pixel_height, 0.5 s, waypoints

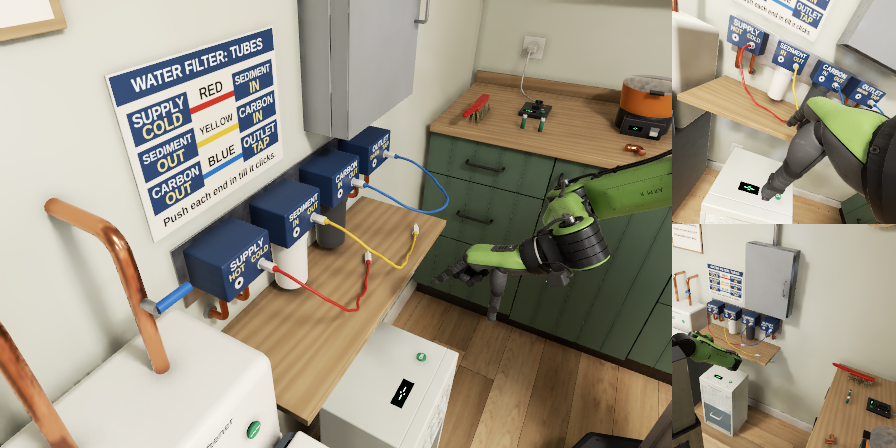R 234 591 615, -32 95 -2, -77 -24 59, 71, tips 15 -12 123, 15 104 124, 6 44 74, -10 40 66. Base. Camera 701, 0 57 82, 100 1 0

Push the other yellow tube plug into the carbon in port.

R461305085500500500499t500500500i500502499m500500500r500500500
